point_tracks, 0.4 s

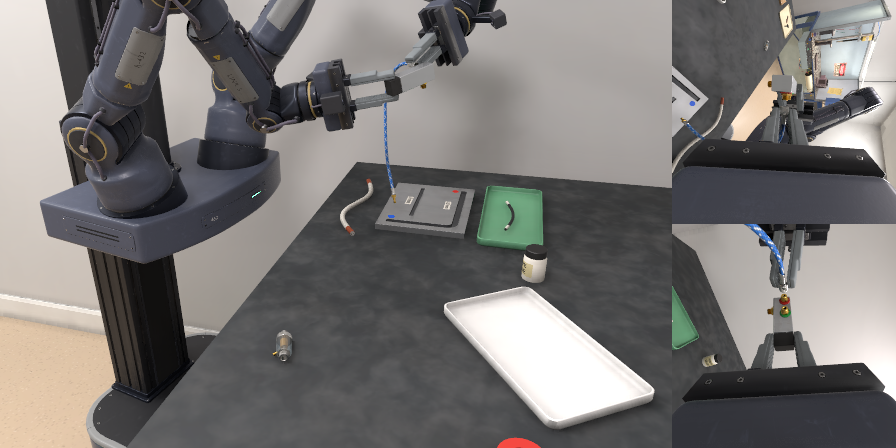R 91 -233 1011, 96 -12 -23, -23 -83 -51, 28. L 141 -288 1065, -61 67 -42, -42 -72 -55, 12. Camera 504, -2 -90 -43
0: (320.6, 97.4, 1.039)
1: (391.2, 98.3, 1.023)
2: (386.0, 71.6, 0.999)
10: (450.0, 25.4, 1.115)
11: (411.2, 53.5, 1.056)
12: (417.4, 69.1, 1.073)

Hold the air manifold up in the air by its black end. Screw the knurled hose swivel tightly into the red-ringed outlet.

0: (320.7, 97.4, 1.039)
1: (389.8, 90.5, 1.016)
2: (387.6, 79.3, 1.006)
10: (451.6, 26.1, 1.110)
11: (413.8, 57.3, 1.054)
12: (417.8, 67.1, 1.065)
